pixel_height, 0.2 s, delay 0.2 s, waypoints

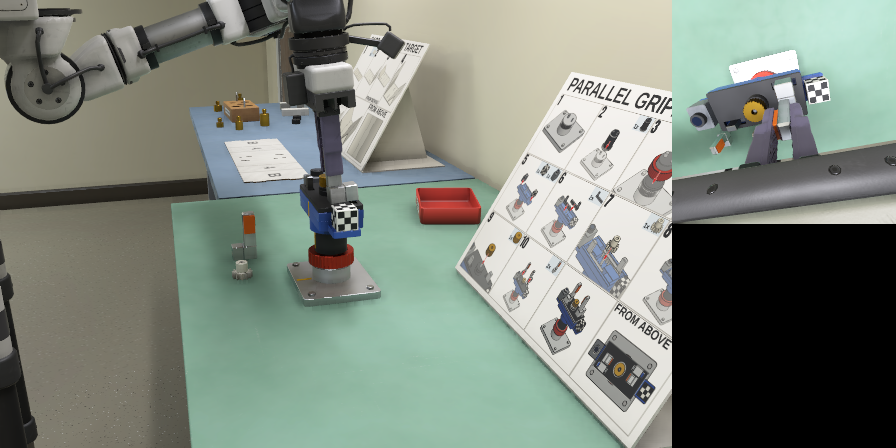R -9 195 840, 8 100 2, 24 0 -97, 14. Base. Camera 367, -1 31 95, 100 2 0

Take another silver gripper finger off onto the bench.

R329156179501500498486 B499500500
